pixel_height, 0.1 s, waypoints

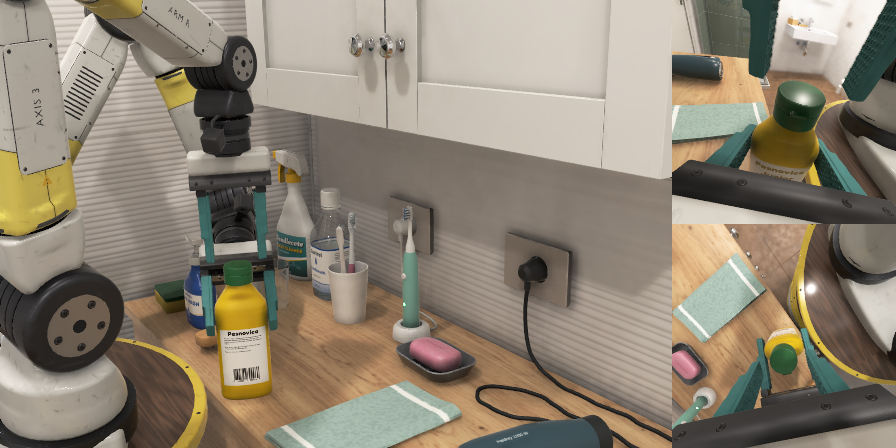R -155 324 1036, 0 100 0, -99 0 -16, 61. L -153 428 1024, 14 47 -87, -99 0 -15, 78. Camera 549, -1 27 96, 100 4 0

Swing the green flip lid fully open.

R235250225500501500500 L240321121500501500488
